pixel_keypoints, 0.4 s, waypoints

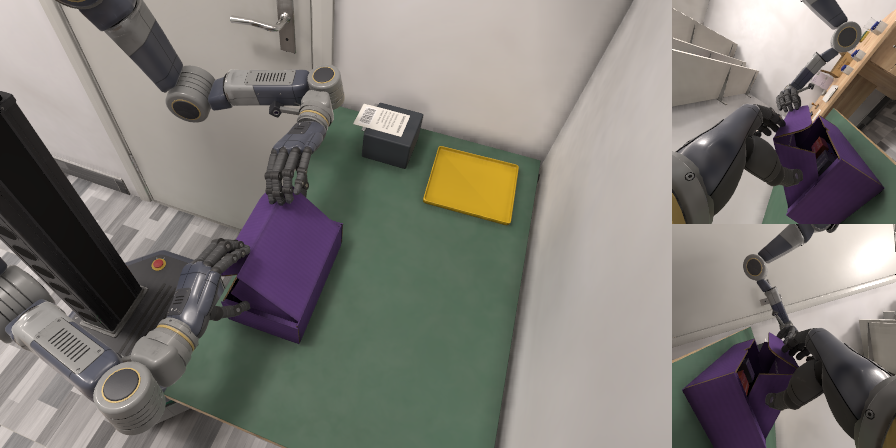R -158 89 736, 59 -7 80, -17 -98 4, 73, tips 15 3 124, 21 90 125, 4 92 125, -12 91 121, -27 90 109. L -84 -52 834, -1 99 12, 45 -11 89, 75, tips 15 -3 124, 21 -93 125, 4 -92 125, -13 -92 121, -27 -92 108. Base. Camera 1605, 2 -59 -81

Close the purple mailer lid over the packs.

R344564430393621449401527464t500499500i500502500m500500500r500501500l499504499 L453356499466453498440458504t500500500i500505500m500500500r500500500l500498499 B500500500
